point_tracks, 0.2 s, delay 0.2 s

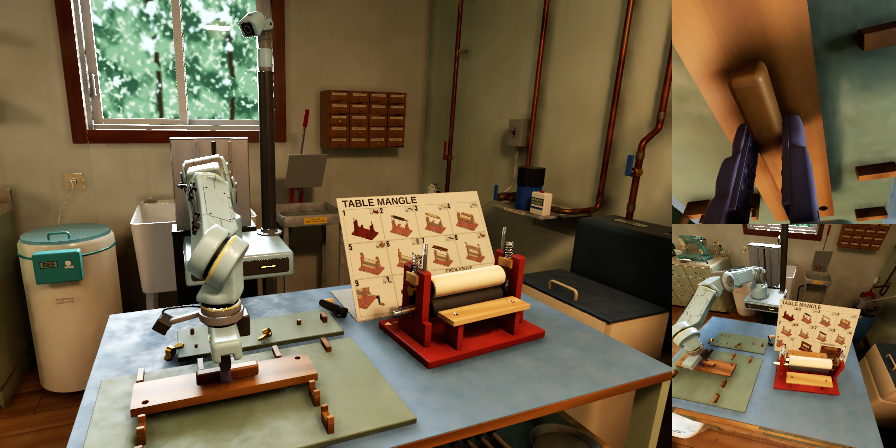R -186 239 714, -2 97 24, -34 -23 91, 17. Base. Camera 454, 1 -97 -23
0: (219.9, 299.5, 0.685)
1: (224.6, 372.5, 0.697)
2: (222.3, 360.5, 0.731)
base: (0.000, 0.000, 0.000)

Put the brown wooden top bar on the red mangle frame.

0: (219.7, 274.4, 0.677)
1: (223.9, 346.1, 0.696)
2: (222.6, 340.2, 0.714)
